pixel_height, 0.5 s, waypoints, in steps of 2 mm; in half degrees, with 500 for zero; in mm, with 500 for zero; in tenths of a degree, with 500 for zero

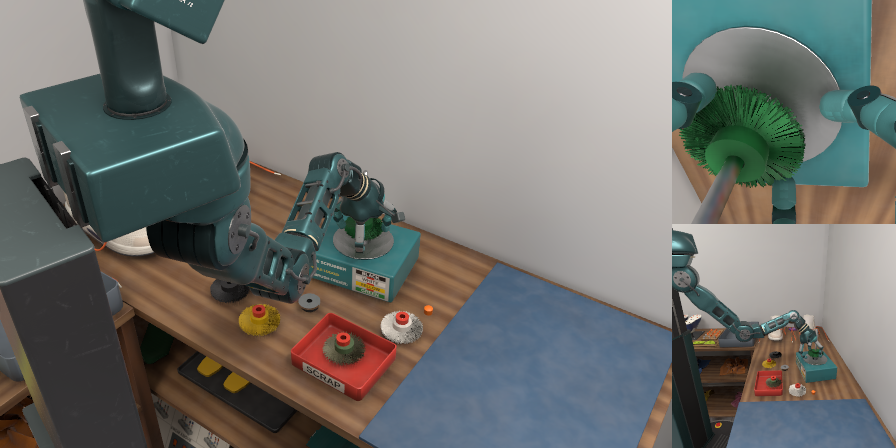R 61 931 1206, 3 97 23, -92 11 -37, 80, tips 0 -56 153, 30 17 151, -47 27 153. Base. Camera 1839, 0 60 80, 100 0 0

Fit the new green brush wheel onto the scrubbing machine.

R361238448500500500504t500497500i502501500m498501500 B500500500
